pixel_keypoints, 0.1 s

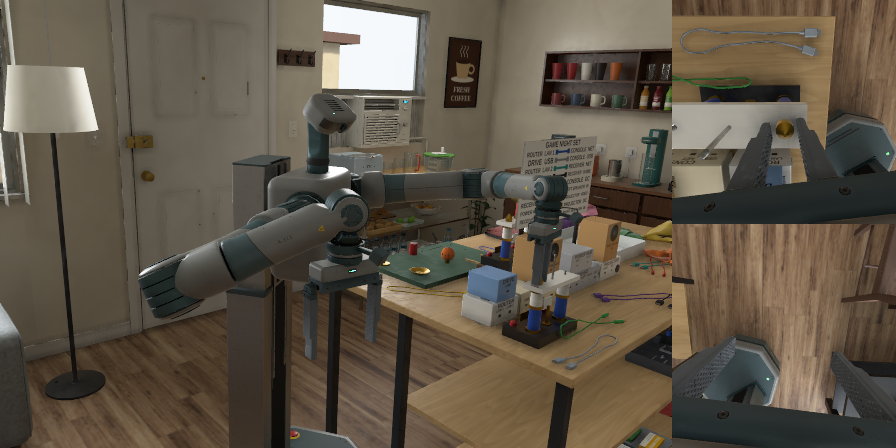R 12 227 1069, -3 97 24, -82 11 -56, 128. L 576 155 1588, -3 97 24, -66 16 -73, 33. Base. Camera 712, 3 -97 -24

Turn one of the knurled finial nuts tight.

R507587500535663500472689500 L706520500703585496698576504 B500500500
